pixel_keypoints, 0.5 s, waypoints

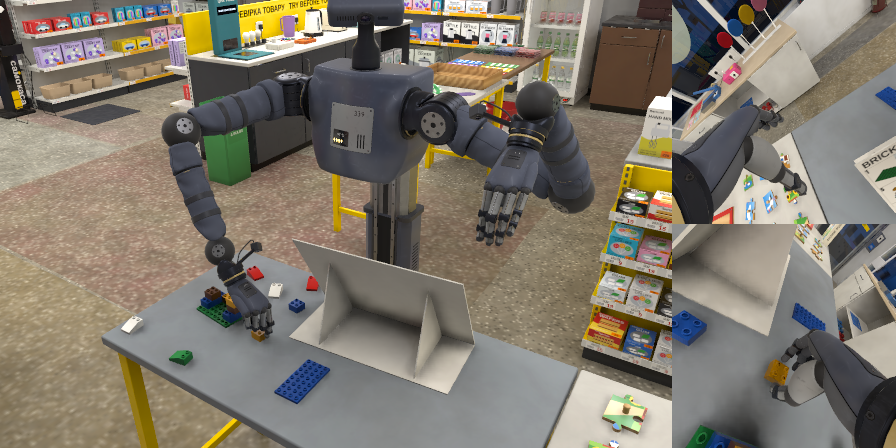R -192 264 1436, 2 89 45, 75 28 -59, 23, tips 15 20 124, 15 73 125, 6 43 74, -10 40 66, -21 39 59. L 285 -2 1016, 2 89 45, 56 -38 73, 96, tips 15 12 123, 21 -106 124, 4 -106 125, -13 -107 122, -28 -104 102. Base. Camera 907, -2 -89 -45

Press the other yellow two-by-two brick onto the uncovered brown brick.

R419598502419654500428662504t500506500i500491500m500500500r500500500l500500500 L665402500 B500500500
